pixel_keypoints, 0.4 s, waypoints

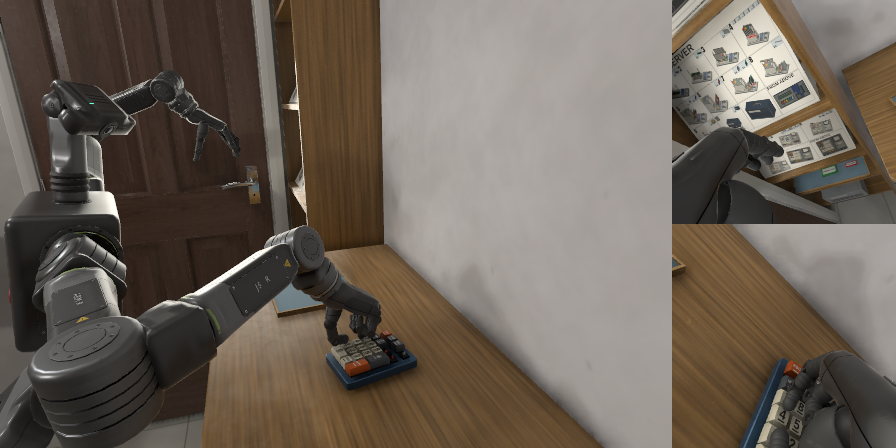R 32 212 736, 3 96 28, 92 -14 37, 9, tips 18 30 107, 19 63 108, 7 45 63, -10 42 57, -22 41 51. L -346 -200 1208, 5 96 29, -87 18 -46, 96, tips 15 12 123, 21 -106 124, 4 -106 125, -13 -107 122, -28 -104 102. Base. Camera 451, -5 -96 -29

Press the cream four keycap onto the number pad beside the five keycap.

R512590494504686493516682491t500500500i499501500m499499511r500499507l500498506 L375333500 B500500500
